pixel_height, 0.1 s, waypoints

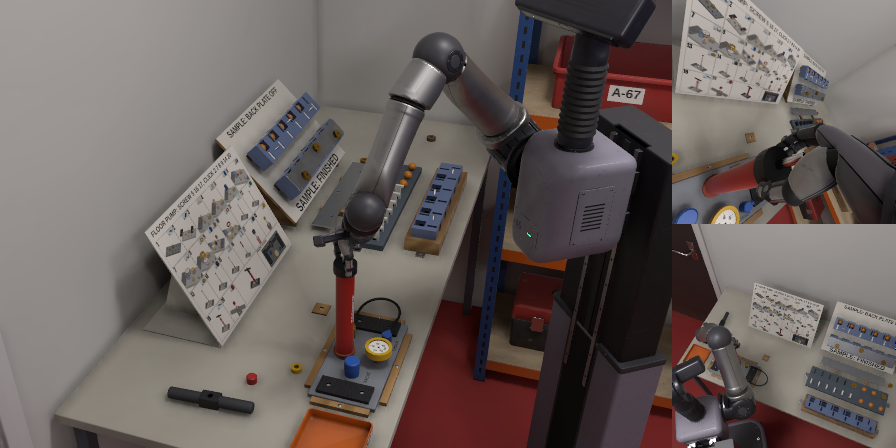R 21 882 1264, 0 100 0, -21 0 98, 43, tips 13 11 105, 21 66 105, 5 66 106, -9 36 47. Base. Camera 1126, 0 53 85, 100 0 0

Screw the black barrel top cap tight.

R344263244500493500503t500498500i500502500m500502500r500500500 B500500500
